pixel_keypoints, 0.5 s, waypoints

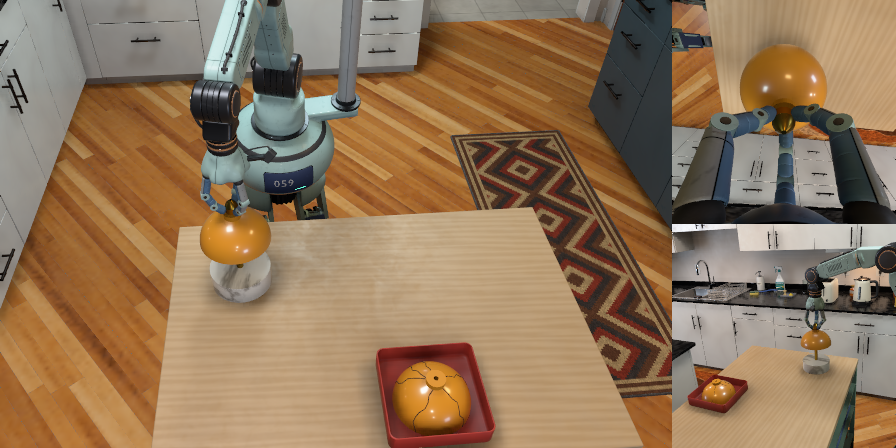R -219 -39 1292, -1 72 69, -29 66 -70, 21, tips 0 -19 146, 16 9 146, -15 12 146. Base. Camera 1115, 1 -72 -70

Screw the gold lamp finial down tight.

R388402500401469490389471510t500512495i485491492m513489492 B500500500
